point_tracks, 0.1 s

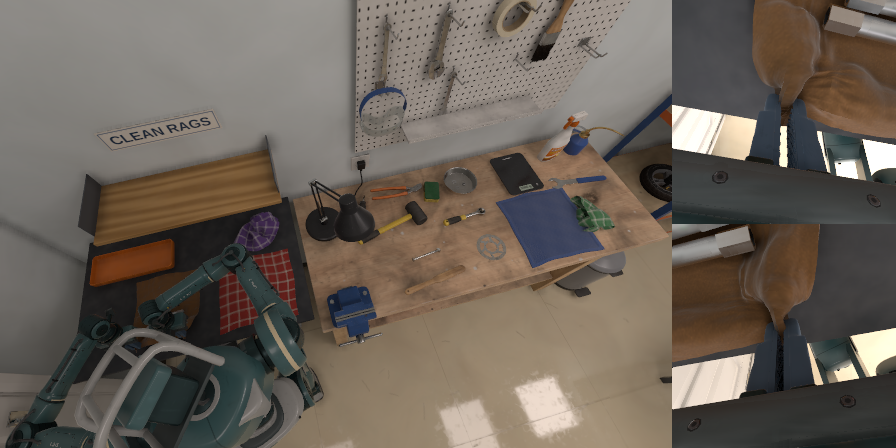R -561 398 1137, 6 60 80, 97 -23 10, 3. L -721 438 1125, 9 59 80, 97 -24 7, 7. Base. Camera 1218, -4 -47 -88
0: (164.3, 321.1, 1.041)
1: (177.5, 333.5, 1.135)
2: (183.8, 331.8, 1.138)
10: (112.5, 334.5, 1.029)
11: (138.3, 343.8, 1.126)
12: (130.6, 345.8, 1.124)
base: (0.000, 0.000, 0.000)

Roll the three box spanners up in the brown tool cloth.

0: (162.6, 313.5, 1.042)
1: (176.0, 328.7, 1.131)
2: (181.9, 327.2, 1.133)
10: (110.8, 326.9, 1.030)
11: (136.3, 339.1, 1.122)
12: (128.7, 341.1, 1.120)
